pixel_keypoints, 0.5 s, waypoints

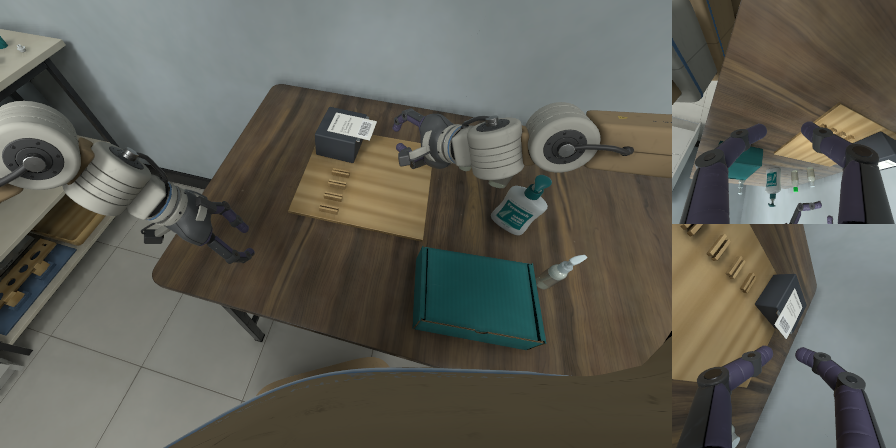R 131 -176 629, -37 -31 87, -26 -87 -42, 24, tips 0 -20 146, 0 20 147. L -167 28 564, 44 34 83, -33 -80 51, 36, tips 0 27 146, 0 -26 146. Base. Head -14 57. Camera 631, 0 -54 -84

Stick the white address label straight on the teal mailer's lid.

R573389720546393682543371691t500500500i500500500 L354485500406501502411543497t500500500i500500501 B500500500 E499500
